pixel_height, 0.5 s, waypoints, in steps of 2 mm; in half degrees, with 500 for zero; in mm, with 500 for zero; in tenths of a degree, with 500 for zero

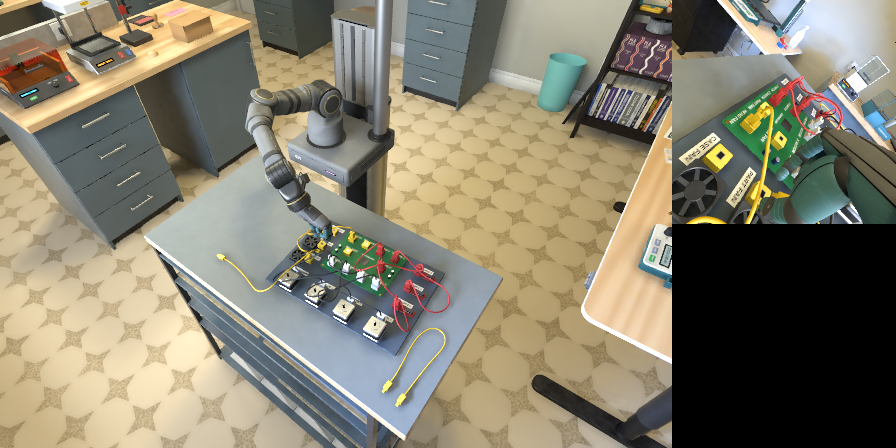R -84 850 742, 0 100 0, 80 0 -60, 12, tips 13 22 104, 13 56 105, 5 37 62. Base. Camera 1758, -4 73 68, 100 5 0

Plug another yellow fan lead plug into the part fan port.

R317235464509499493501t500499500i500500500m500500499
